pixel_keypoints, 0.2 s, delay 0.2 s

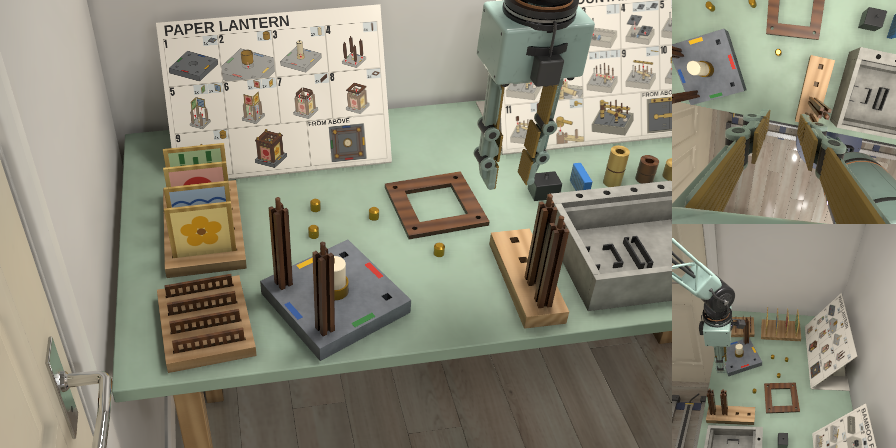R 246 -81 1210, -2 76 65, 98 -12 17, 44. Base. Camera 1019, -1 -75 -66

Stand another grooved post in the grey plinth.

R728310523692419524735412520 B500500500
